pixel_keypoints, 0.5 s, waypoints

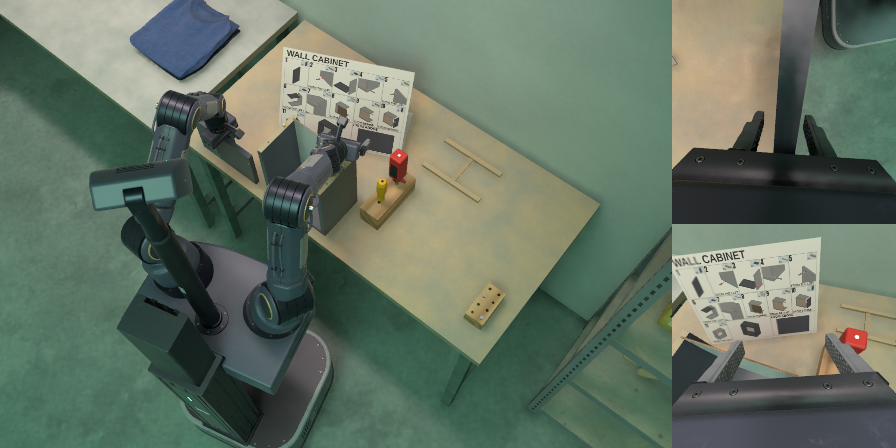R 32 -239 1917, 26 -36 89, 95 26 -17, 104. L -352 -245 2183, 4 44 90, -64 70 -32, 50. Base. Camera 1924, -4 -45 -89

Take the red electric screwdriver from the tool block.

R499388500 L382352500386389503393379497 B500500500
